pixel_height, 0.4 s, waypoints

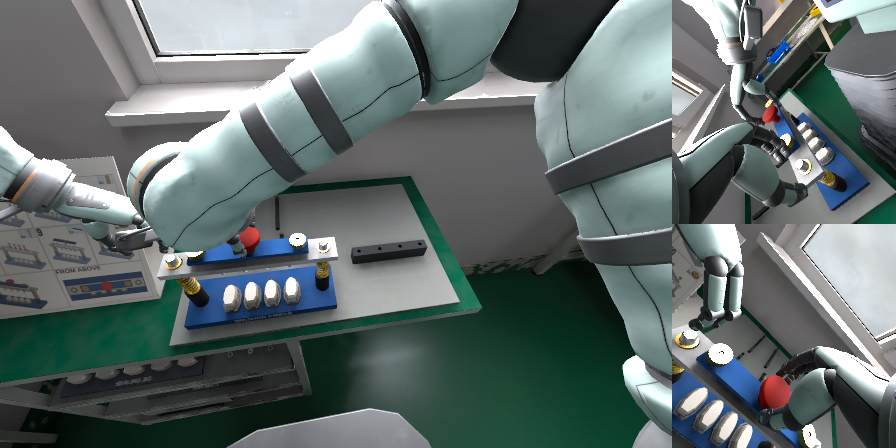R -136 330 257, 1 100 0, -9 0 100, 42, tips 13 11 105, 21 65 105, 5 67 106. L -280 329 234, 0 100 0, -97 0 -24, 39, tips 13 -14 104, 20 -65 105, 5 -65 106. Base. Head -9 41. Camera 552, 2 75 66, 100 -3 0

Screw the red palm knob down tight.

R245235222499394501508t500496500i499506500m500504500 L145245223500500500501t500501500 B500500500
